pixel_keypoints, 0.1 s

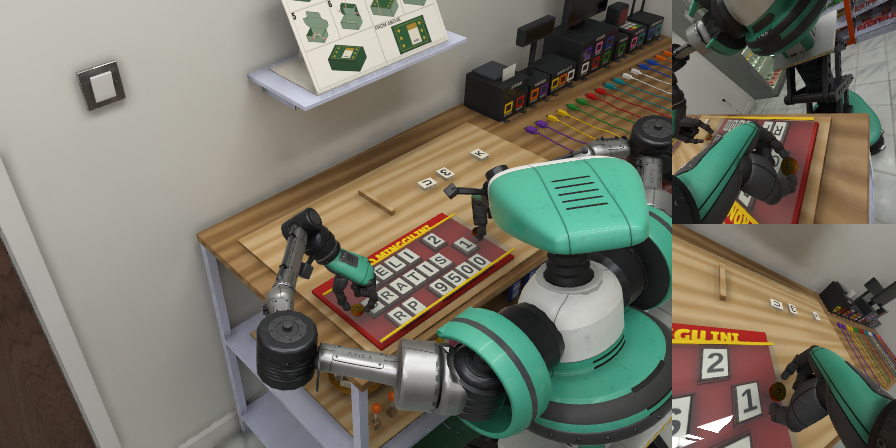R 336 9 1586, 4 79 61, 1 -61 79, 23, tips 15 20 124, 15 74 125, 7 43 74, -10 40 66, -22 39 58. L 43 172 1406, 4 79 61, -99 -4 12, 14, tips 15 -26 124, 16 -69 125, 6 -43 72, -10 -40 64, -21 -39 58. Base. Camera 1898, -5 -79 -62

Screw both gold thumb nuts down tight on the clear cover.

R646439497647511497635493499t500501500i500500500m500500500r500500500l500500500 L519552497508621492531614501t500510501i499493501m500500501r500500501l500500501 B500500500
